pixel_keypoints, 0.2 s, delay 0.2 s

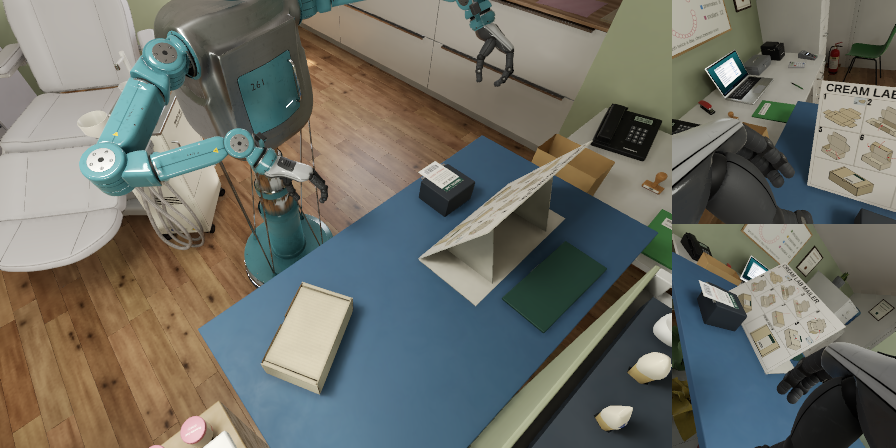R -69 -73 990, 27 64 71, 93 0 -36, 58, tips 15 10 124, 21 83 126, 5 83 125. L 421 -397 1047, -19 92 35, -98 -20 1, 36, tips 15 -21 124, 21 -72 125, 4 -72 125. Base. Camera 898, -6 -63 -77

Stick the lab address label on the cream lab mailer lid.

R456404500460457498485456501t500500500i500500500m500500500 L630245532619314539637313523t500497500i500503500m500503500 B500500500
